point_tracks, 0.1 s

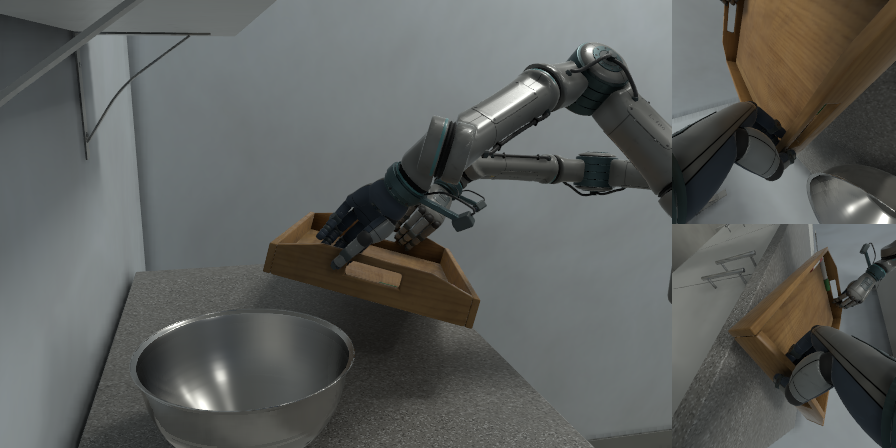R 156 40 1321, -65 70 30, -18 25 -95, 5, tips 15 40 120, 20 60 122, 3 60 121, -12 60 119, -28 59 108. L 2 53 880, -72 68 -13, 12 -6 -99, 6, tips 17 -39 121, 25 -60 122, 5 -60 121, -13 -59 119, -27 -59 108. Camera 455, 0 -97 -25
0: (446.7, 201.9, 1.285)
1: (407.8, 239.8, 1.333)
2: (407.0, 243.0, 1.309)
3: (0.015, 0.040, 0.120)
4: (0.020, 0.060, 0.122)
5: (0.003, 0.060, 0.121)
6: (-0.012, 0.060, 0.119)
7: (-0.028, 0.059, 0.108)
10: (395.3, 203.0, 0.896)
11: (337.3, 260.0, 0.867)
12: (335.1, 260.0, 0.893)
13: (0.017, -0.039, 0.121)
14: (0.025, -0.060, 0.122)
15: (0.005, -0.060, 0.121)
16: (-0.013, -0.059, 0.119)
17: (-0.027, -0.059, 0.108)

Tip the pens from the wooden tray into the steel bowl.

0: (446.7, 201.2, 1.290)
1: (412.0, 241.7, 1.341)
2: (411.5, 244.7, 1.322)
3: (0.020, 0.075, 0.096)
4: (0.020, 0.035, 0.112)
5: (0.005, 0.049, 0.116)
6: (-0.012, 0.057, 0.118)
7: (-0.027, 0.058, 0.107)
10: (392.1, 223.1, 0.906)
11: (340.3, 286.1, 0.885)
12: (338.9, 285.2, 0.905)
13: (0.018, -0.075, 0.098)
14: (0.020, -0.039, 0.114)
15: (0.005, -0.046, 0.114)
16: (-0.012, -0.057, 0.119)
